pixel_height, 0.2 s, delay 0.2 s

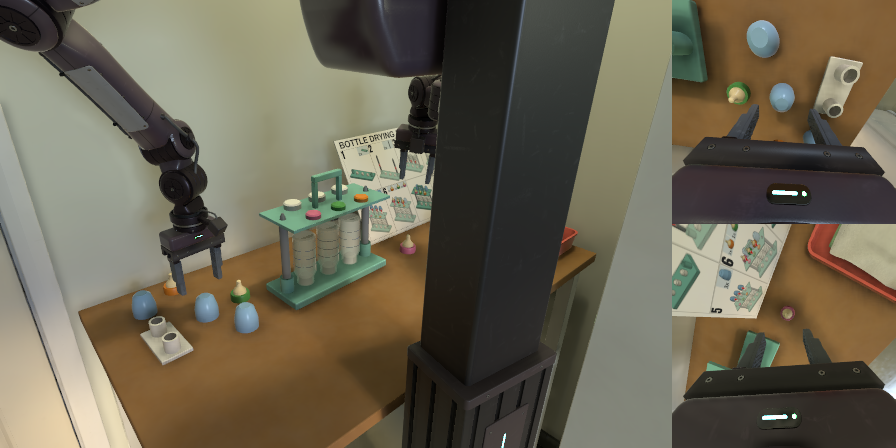R 193 345 1043, -4 99 13, 94 8 -34, 53. L -281 467 761, 0 100 0, -69 0 -73, 71. Base. Camera 556, -1 41 91, 100 1 0

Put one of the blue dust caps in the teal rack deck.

R414175211500500500500 L200280086500500500500 B500500500
